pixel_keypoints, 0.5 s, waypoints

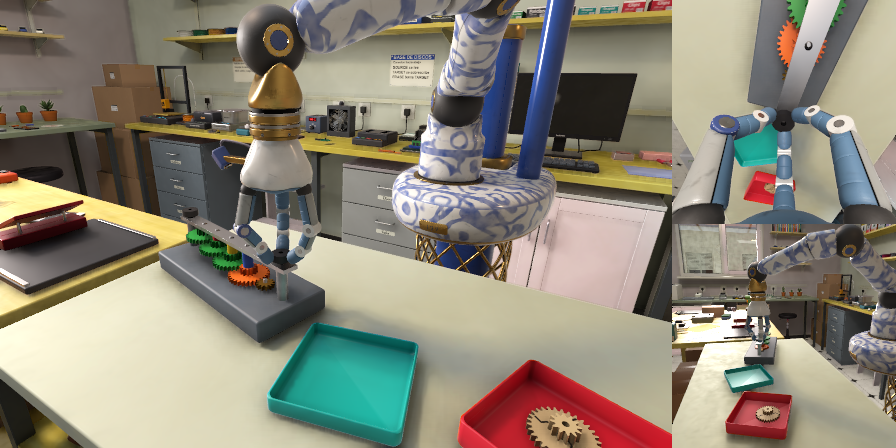R -73 35 519, -1 93 36, 85 -18 50, 21, tips 0 -18 147, 16 9 146, -16 10 146. Camera 327, 1 -93 -36

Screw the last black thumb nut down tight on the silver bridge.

R441402498435547478454526518t500496500i503502500m497502500
